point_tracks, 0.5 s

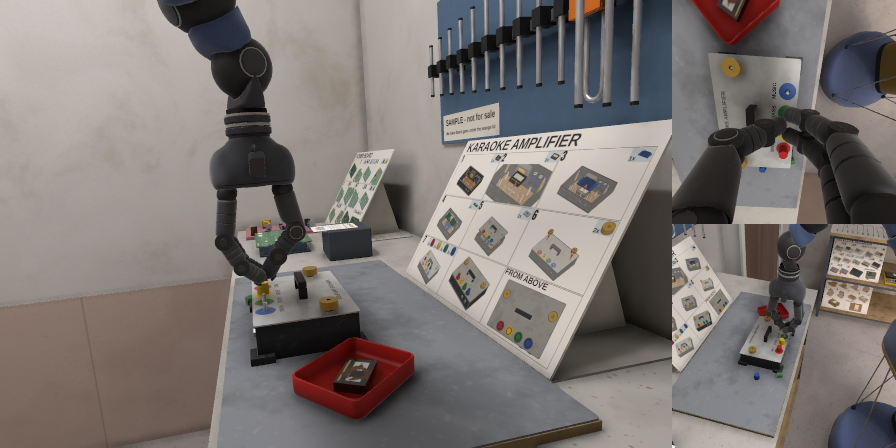R -101 59 576, 7 98 16, -98 11 -19, 0, tips 0 -8 175, 15 8 177, -15 8 177. Base. Camera 252, -7 -98 -16
0: (252.9, 178.9, 0.557)
1: (269.4, 264.5, 0.578)
2: (254.9, 266.3, 0.574)
3: (0.000, -0.008, 0.175)
4: (0.015, 0.008, 0.177)
5: (-0.015, 0.008, 0.177)
base: (0.000, 0.000, 0.000)

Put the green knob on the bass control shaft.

0: (242.8, 167.0, 0.628)
1: (265.7, 242.8, 0.651)
2: (236.5, 245.8, 0.644)
3: (0.000, -0.025, 0.177)
4: (0.015, 0.022, 0.178)
5: (-0.015, 0.023, 0.178)
